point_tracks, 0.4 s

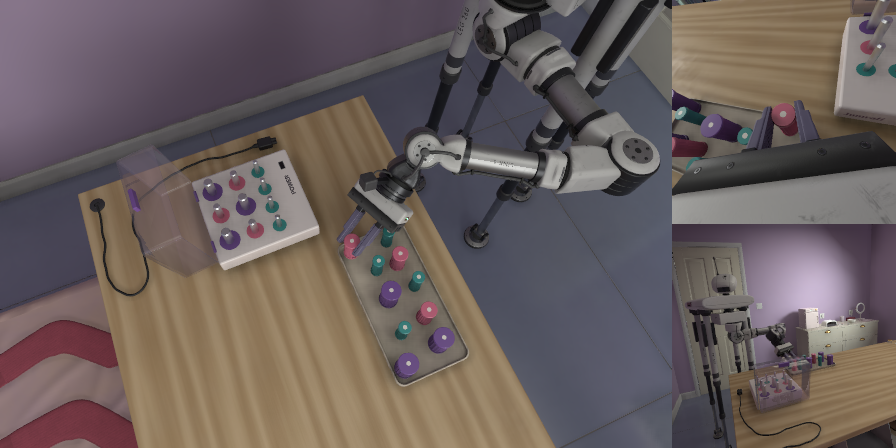R 29 37 946, -56 77 32, -71 -64 29, 29. Base. Camera 959, 0 -40 -92
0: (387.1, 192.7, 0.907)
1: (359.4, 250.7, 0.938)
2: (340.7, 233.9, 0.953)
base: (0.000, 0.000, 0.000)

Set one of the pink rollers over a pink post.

0: (371.2, 166.9, 0.840)
1: (335.1, 224.7, 0.875)
2: (327.0, 217.2, 0.881)
